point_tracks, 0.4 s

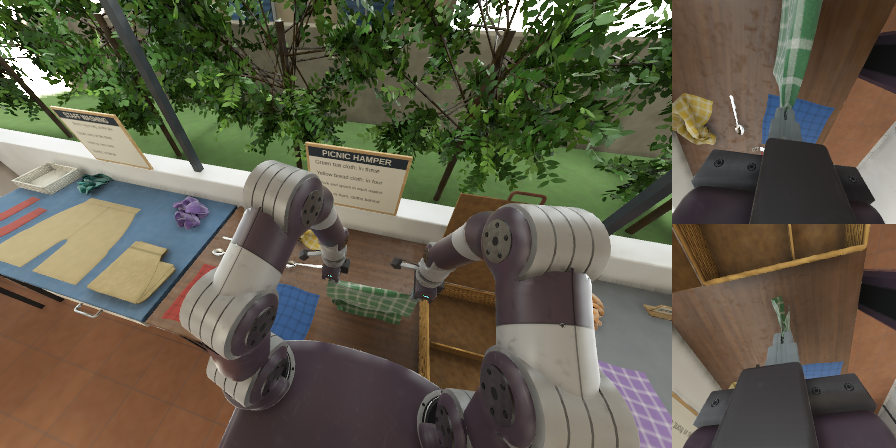R 247 224 695, 0 66 75, -26 73 -64, 2. L -5 180 737, 1 66 75, -26 73 -64, 2. Base. Head 15 48. Camera 952, 0 -67 -74
0: (426.4, 276.8, 0.604)
1: (414.6, 292.0, 0.702)
2: (414.4, 298.7, 0.688)
10: (333.1, 257.9, 0.647)
11: (332.7, 280.7, 0.730)
12: (334.5, 274.8, 0.744)
base: (0.000, 0.000, 0.000)
head: (0.262, 0.839)

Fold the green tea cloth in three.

0: (432.7, 265.9, 0.564)
1: (419.4, 284.1, 0.661)
2: (419.2, 290.4, 0.648)
10: (333.3, 246.5, 0.607)
11: (332.6, 271.8, 0.690)
12: (334.3, 266.3, 0.703)
